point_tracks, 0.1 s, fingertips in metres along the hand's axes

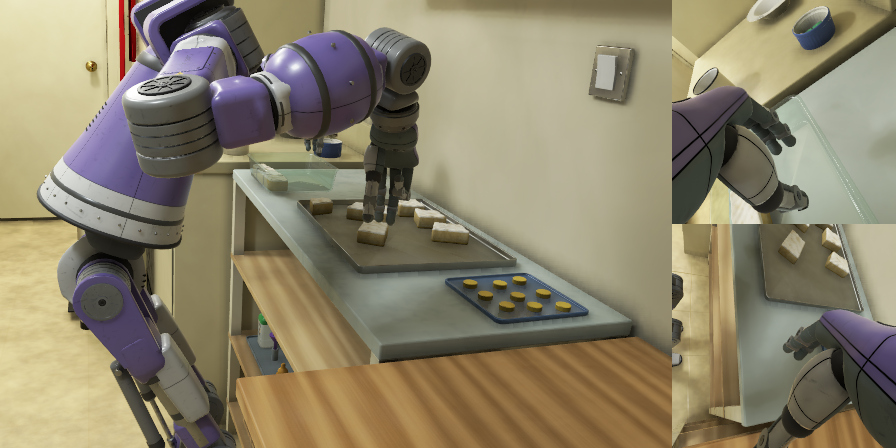R 58 -13 970, -14 99 4, 25 0 97, 96, tips 15 -12 123, 23 106 124, 6 106 125, -10 40 66. L -56 -203 1824, -8 96 28, 34 29 -89, 47, tips 15 -15 126, 26 -77 128, 7 -77 127, -10 -40 66. Base. Camera 441, 7 -95 -29
0: (388.5, 128.9, 0.965)
1: (367.7, 212.9, 0.914)
2: (383.9, 214.0, 1.026)
3 thumb: (0.015, -0.012, 0.123)
4 index: (0.023, 0.106, 0.124)
5 middle: (0.006, 0.106, 0.125)
6 ring: (-0.010, 0.040, 0.066)
10: (317.3, 101.0, 1.790)
11: (317.9, 149.0, 1.794)
12: (309.9, 144.1, 1.854)
13 thumb: (0.015, -0.015, 0.126)
14 index: (0.026, -0.077, 0.128)
15 middle: (0.007, -0.077, 0.127)
16 ring: (-0.010, -0.040, 0.066)
base: (0.000, 0.000, 0.000)

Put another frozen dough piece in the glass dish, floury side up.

0: (388.6, 128.7, 0.965)
1: (367.8, 212.7, 0.914)
2: (384.0, 213.9, 1.026)
5 middle: (0.005, 0.106, 0.125)
10: (320.8, 101.7, 1.773)
11: (318.5, 150.9, 1.764)
12: (315.1, 144.5, 1.849)
13 thumb: (0.015, -0.004, 0.124)
14 index: (0.023, -0.089, 0.125)
15 middle: (0.006, -0.090, 0.126)
